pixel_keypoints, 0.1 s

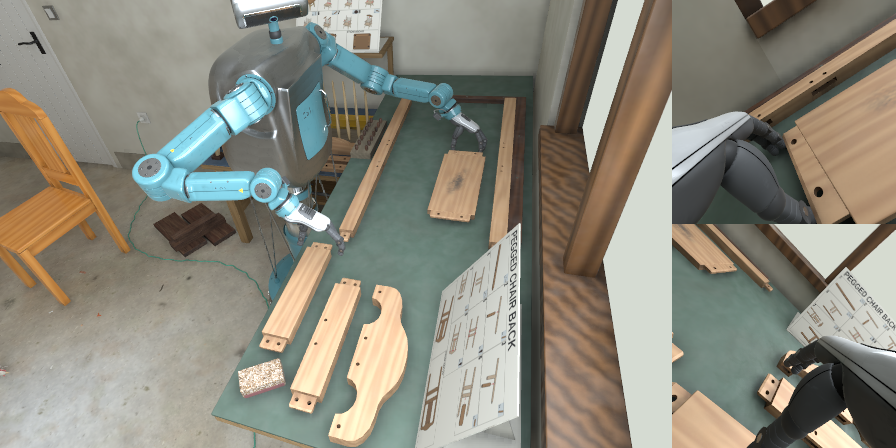R -41 56 1123, 13 75 65, 94 13 -33, 96, tips 15 -12 123, 21 106 124, 4 106 125. L 483 -273 1569, 7 87 49, -95 -9 30, 80, tips 14 0 124, 20 -94 125, 4 -95 125. Base. Camera 896, -13 -75 -65

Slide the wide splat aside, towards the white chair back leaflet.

R476478500 L630350482612397484643399481t501501500i501500500m500501500 B500500500
